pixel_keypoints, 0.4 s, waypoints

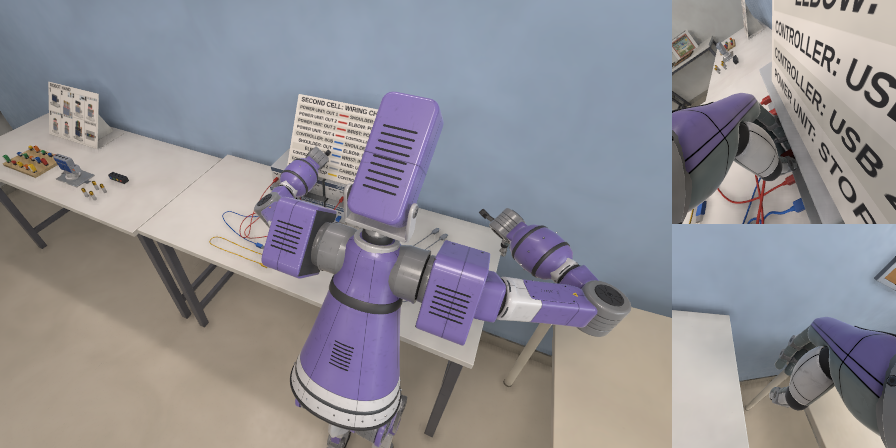R 551 84 1218, 1 66 76, 90 -34 28, 25, tips 15 27 124, 24 67 125, 7 66 125, -10 41 66. L -140 -155 1594, 8 65 76, 88 30 -35, 9, tips 15 -34 124, 24 -58 126, 7 -57 125, -10 -43 55. Base. Camera 1113, -3 -72 -69

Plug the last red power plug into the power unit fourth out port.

R684501499664542498677533501t500500500i500499500m500500500r500500500 L461410500470446498461442501t500502499i500496500m500497499r500500500 B500500500
